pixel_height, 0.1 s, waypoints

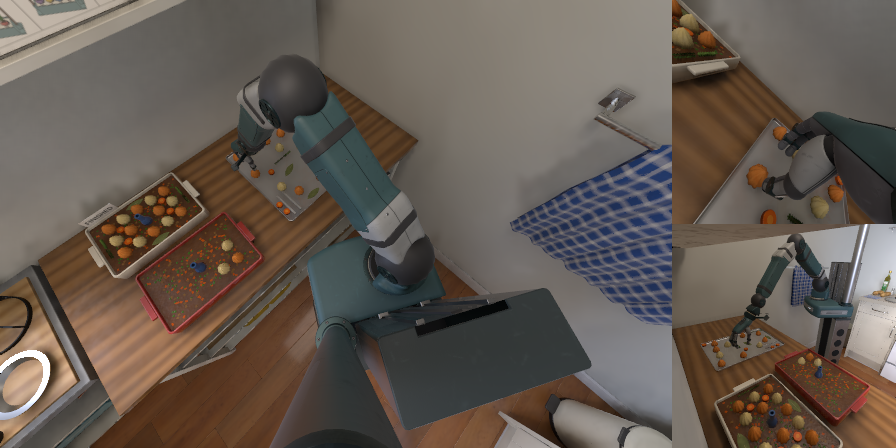R -330 705 521, -2 100 -1, -71 -1 70, 46, tips 15 16 125, 21 77 125, 4 78 125. Base. Camera 790, 0 93 36, 100 0 0

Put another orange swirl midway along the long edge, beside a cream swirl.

R249164074501500500499t500500500i500500500m500499500 B500500500
